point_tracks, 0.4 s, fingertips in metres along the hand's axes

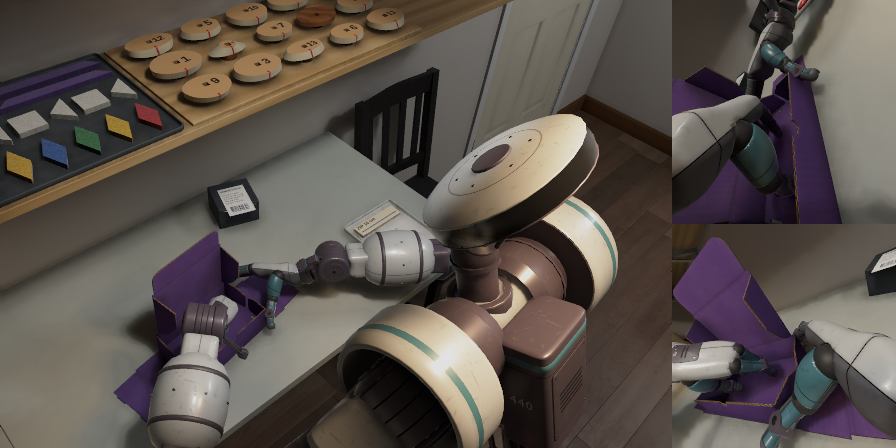R -234 207 1565, -58 79 -21, -79 -47 39, 119, tips 20 -32 140, 29 148 139, 6 145 145. L -299 267 1519, -38 59 71, -28 66 -70, 52, tips 17 -7 152, 20 -106 154, 9 -54 91. Base. Camera 2087, 7 -72 -69
0: (269.6, 267.4, 1.590)
1: (261.6, 321.3, 1.538)
2: (220.6, 292.0, 1.593)
3 thumb: (0.020, -0.032, 0.140)
4 index: (0.029, 0.148, 0.139)
5 middle: (0.006, 0.145, 0.145)
10: (223.5, 309.4, 1.433)
11: (204.3, 345.8, 1.494)
12: (216.9, 322.4, 1.544)
13 thumb: (0.017, -0.007, 0.152)
14 index: (0.020, -0.106, 0.154)
15 middle: (0.009, -0.054, 0.091)
base: (0.000, 0.000, 0.000)

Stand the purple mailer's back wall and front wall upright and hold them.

0: (267.8, 266.3, 1.596)
1: (259.6, 319.9, 1.544)
2: (219.2, 290.8, 1.600)
3 thumb: (0.021, -0.015, 0.148)
4 index: (0.030, 0.134, 0.147)
5 middle: (0.006, 0.127, 0.152)
10: (221.6, 314.7, 1.445)
11: (203.7, 350.2, 1.507)
12: (215.8, 327.9, 1.555)
13 thumb: (0.021, -0.011, 0.153)
14 index: (0.022, -0.105, 0.155)
